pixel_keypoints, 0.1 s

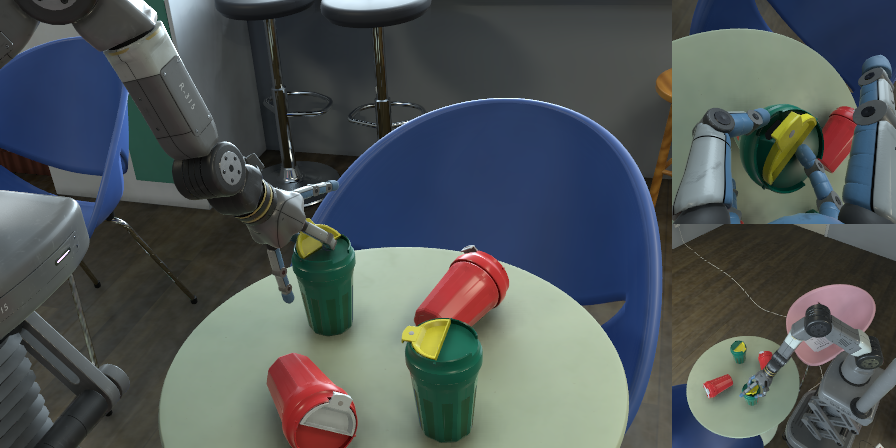R -33 24 1157, 51 38 77, 78 17 -60, 38, tips 0 -26 122, 85 0 117, 0 25 121, -85 0 117. Camera 1462, -9 -86 -51

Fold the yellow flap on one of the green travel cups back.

R426477501463523497486532506t500505498i497500502m500492498r503500502
